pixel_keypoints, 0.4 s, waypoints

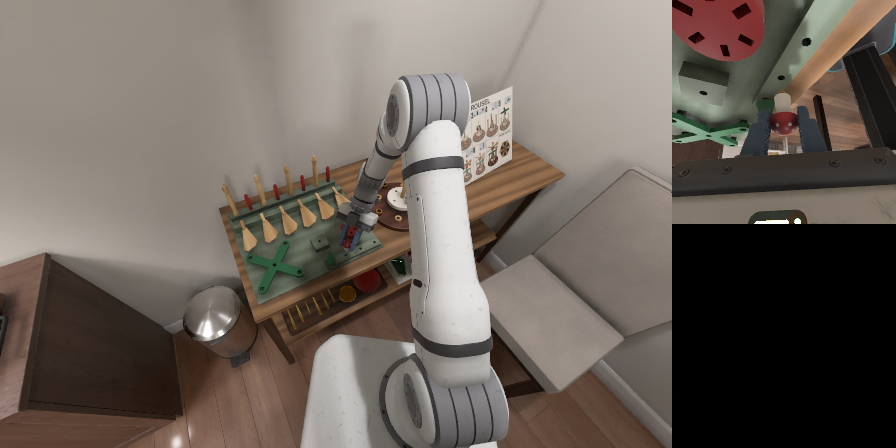R 35 63 831, -30 89 35, 85 41 -32, 28. Camera 776, 0 -61 -79

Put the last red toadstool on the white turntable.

R531445530519499518532501532
